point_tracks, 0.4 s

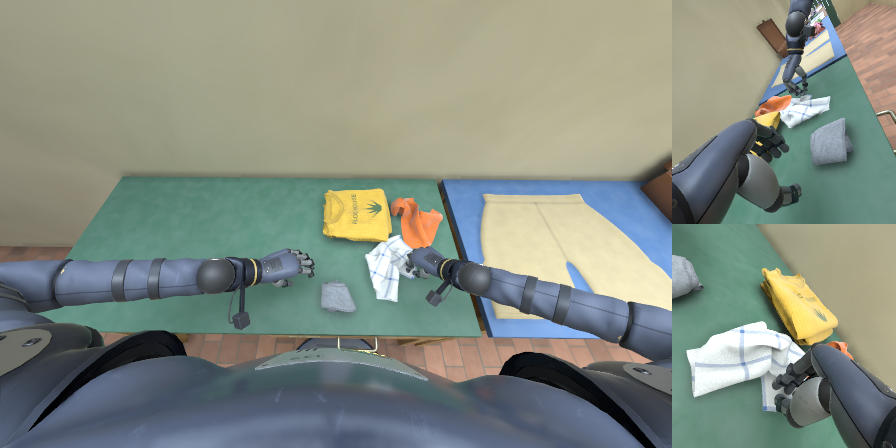R 243 148 715, -3 48 87, -54 -74 39, 4, tips 12 36 122, 23 53 126, 1 57 127, -12 55 121, -27 58 109. L -101 149 616, 23 42 88, -88 47 1, 45, tips 15 -17 124, 21 -77 125, 4 -77 126, -13 -77 122, -28 -79 109. Base. Head 3 58. Camera 1528, 0 -53 -85
0: (425.4, 256.0, 0.610)
1: (413.6, 272.5, 0.710)
2: (408.5, 266.3, 0.720)
3: (0.012, 0.036, 0.122)
4: (0.023, 0.053, 0.126)
5: (0.001, 0.057, 0.127)
6: (-0.012, 0.055, 0.121)
7: (-0.027, 0.058, 0.109)
10: (278.6, 266.4, 0.511)
11: (288.0, 282.8, 0.617)
12: (308.8, 271.8, 0.616)
13: (0.015, -0.017, 0.124)
14: (0.021, -0.077, 0.125)
15: (0.004, -0.077, 0.126)
16: (-0.013, -0.077, 0.122)
17: (-0.028, -0.079, 0.109)
base: (0.000, 0.000, 0.000)
head: (0.052, 1.014)

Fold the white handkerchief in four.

0: (423.1, 255.1, 0.616)
1: (415.1, 274.7, 0.711)
2: (404.6, 264.2, 0.728)
3: (0.013, 0.027, 0.123)
4: (0.022, 0.070, 0.127)
5: (0.002, 0.066, 0.126)
6: (-0.012, 0.065, 0.121)
7: (-0.028, 0.068, 0.109)
10: (278.6, 266.4, 0.511)
11: (288.0, 282.8, 0.617)
12: (308.9, 271.8, 0.616)
14: (0.021, -0.076, 0.125)
15: (0.004, -0.077, 0.125)
head: (0.049, 1.014)
